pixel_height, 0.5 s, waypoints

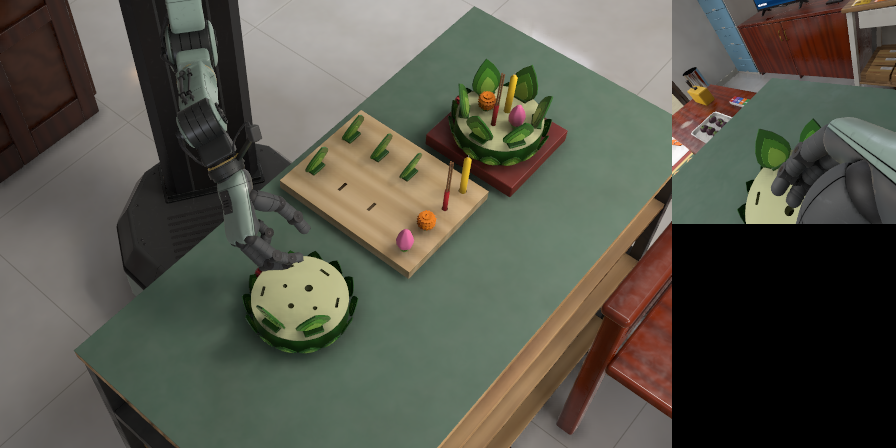R -80 1345 922, 79 61 -7, -29 27 -92, 36, tips 20 28 148, 30 84 150, 8 84 150, -14 48 80. Base. Camera 1480, -1 81 58, 100 1 0

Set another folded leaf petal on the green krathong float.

R356195130503432498500t500499500i500499500m500499500r500501500
